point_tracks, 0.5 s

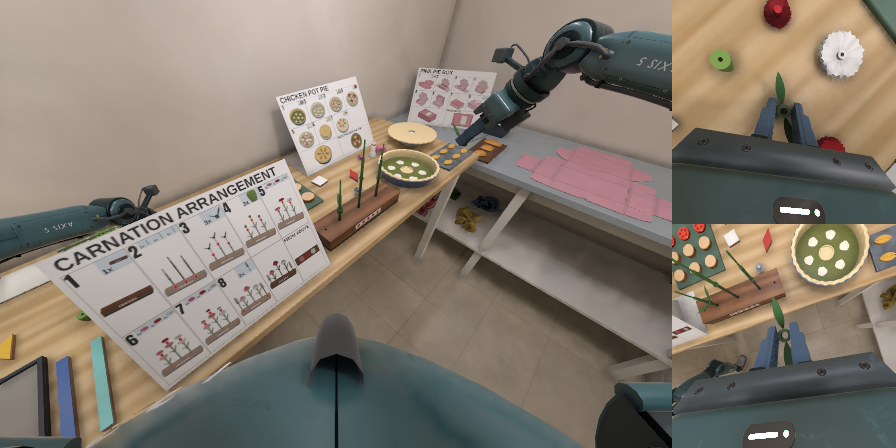R 304 -203 533, -30 31 90, 81 -42 41, 17. L -462 28 694, 11 26 96, 97 16 -16, 22. Base. Head 0 46. Camera 534, 0 -70 -72
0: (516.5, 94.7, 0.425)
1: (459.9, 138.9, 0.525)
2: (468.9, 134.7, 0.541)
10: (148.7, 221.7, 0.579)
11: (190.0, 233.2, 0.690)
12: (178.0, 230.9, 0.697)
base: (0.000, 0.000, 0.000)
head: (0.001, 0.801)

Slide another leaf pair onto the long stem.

0: (516.5, 94.7, 0.425)
1: (460.8, 138.5, 0.527)
2: (468.1, 135.1, 0.539)
10: (146.0, 216.9, 0.567)
11: (186.7, 229.1, 0.680)
12: (177.9, 227.4, 0.685)
base: (0.000, 0.000, -0.001)
